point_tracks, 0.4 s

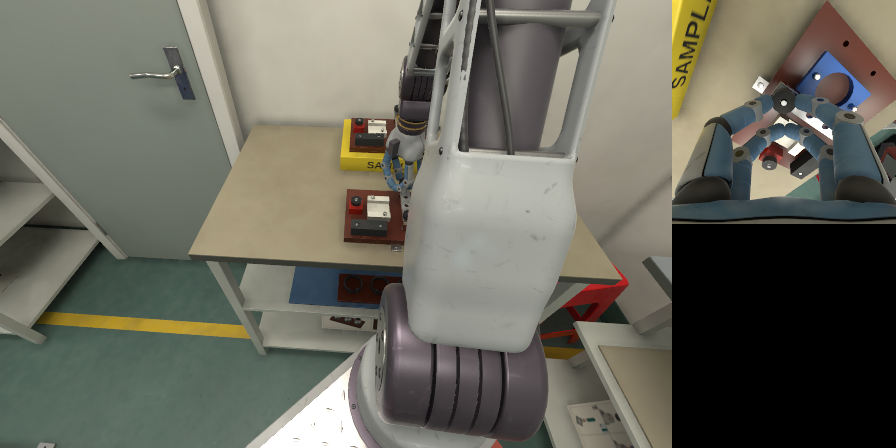R 160 -104 726, 0 67 75, 56 62 -55, 22, tips 19 -18 146, 18 19 146, -18 6 143, -18 -5 143. Base. Camera 543, 0 -67 -74
0: (407.4, 139.6, 0.637)
1: (392.9, 177.2, 0.738)
2: (404.2, 186.1, 0.715)
3: (0.019, -0.018, 0.146)
4: (0.018, 0.019, 0.146)
5: (-0.018, 0.006, 0.143)
6: (-0.018, -0.005, 0.143)
base: (0.000, 0.000, 0.000)

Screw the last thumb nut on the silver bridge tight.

0: (405.3, 137.6, 0.642)
1: (395.4, 176.2, 0.741)
2: (398.2, 183.0, 0.723)
3: (0.019, -0.009, 0.143)
4: (0.018, 0.002, 0.140)
5: (-0.018, -0.002, 0.139)
6: (-0.018, 0.002, 0.139)
